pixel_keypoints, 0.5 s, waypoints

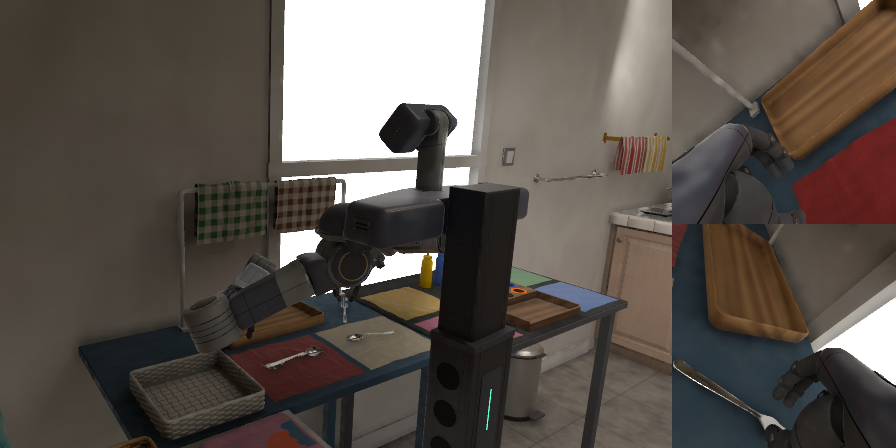R 33 259 1889, -14 96 25, -99 -13 -7, 24, tips 15 27 124, 24 67 125, 6 66 125, -9 40 65, -21 39 60. L -252 291 1477, -4 97 23, 60 20 -78, 39, tips 14 -19 124, 24 -73 125, 6 -74 125, -10 -40 66, -21 -39 60. Base. Camera 706, 4 -98 -22

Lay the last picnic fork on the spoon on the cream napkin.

R509554508516603506500603506t500496500i500503500m500504500r500500499l500500499 L408595500412661502404652498t500500500m500500499r500500500l500500500 B500500500
